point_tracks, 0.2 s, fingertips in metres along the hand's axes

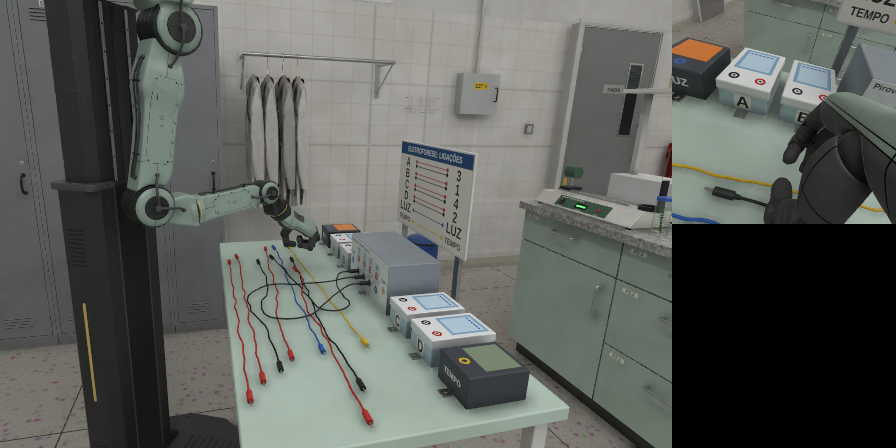R -121 78 1501, -13 78 61, 98 3 18, 9, tips 22 36 129, 24 76 131, 8 52 89, -13 49 79. Base. Camera 528, 3 -97 -25
0: (301.7, 218.0, 1.428)
1: (294.1, 246.5, 1.498)
2: (302.8, 246.7, 1.503)
3 thumb: (0.022, 0.036, 0.129)
4 index: (0.024, 0.076, 0.131)
5 middle: (0.008, 0.052, 0.089)
6 ring: (-0.013, 0.049, 0.079)
base: (0.000, 0.000, 0.000)

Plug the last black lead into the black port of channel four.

0: (296.6, 225.0, 1.449)
1: (289.4, 254.1, 1.514)
2: (297.9, 253.7, 1.522)
3 thumb: (0.023, 0.036, 0.128)
5 middle: (0.008, 0.053, 0.090)
